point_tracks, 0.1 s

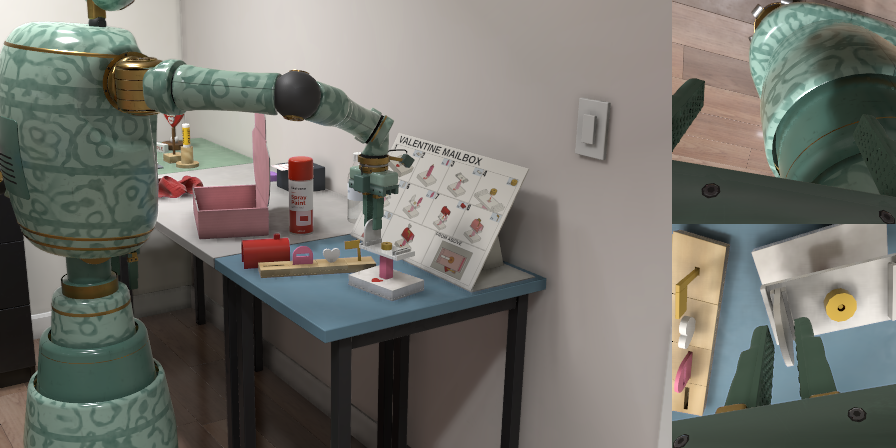R 81 -2 2023, 0 96 27, 64 21 -74, 17. L -533 135 2312, -1 96 28, 55 24 -80, 110. Base. Camera 1484, 0 -96 -28
0: (372.7, 168.6, 1.990)
1: (366.4, 220.1, 2.037)
2: (377.6, 223.7, 2.010)
10: (120.7, 230.8, 2.279)
11: (133.3, 283.9, 2.261)
12: (114.1, 269.3, 2.364)
base: (0.000, 0.000, 0.000)

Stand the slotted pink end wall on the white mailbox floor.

0: (373.0, 163.9, 1.987)
1: (366.6, 215.6, 2.034)
2: (377.9, 219.1, 2.007)
10: (120.7, 230.7, 2.279)
11: (133.3, 283.8, 2.260)
12: (114.1, 269.3, 2.364)
